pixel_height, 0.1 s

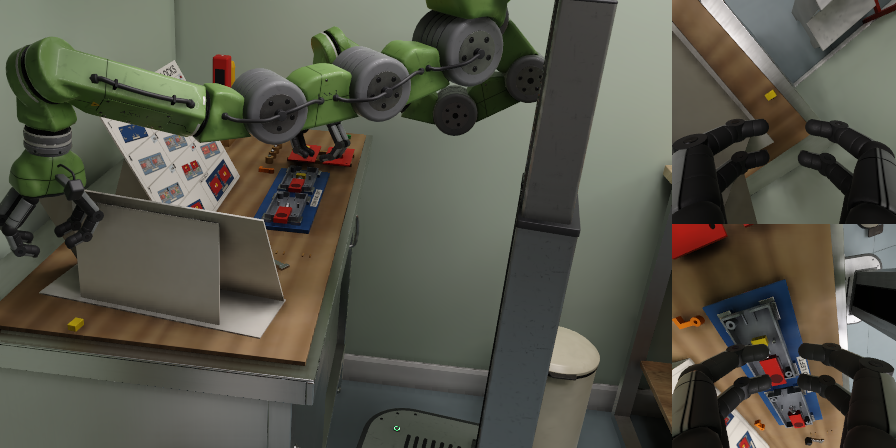R -11 547 1569, -7 99 -15, 93 1 -38, 28, tips 18 -22 130, 18 22 130, -18 22 130, -18 -22 130. L -379 474 923, -10 99 4, -75 -5 -66, 36, tips 18 29 132, 18 -23 130, -18 -23 130, -18 23 130. Base. Camera 621, 3 41 91, 100 -6 0

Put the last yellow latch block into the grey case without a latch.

R315159074500500500501t500499500i500500500m500499500r500500500 L053262119503480501496t500495498i500500500m500500500r500500500 B500500500
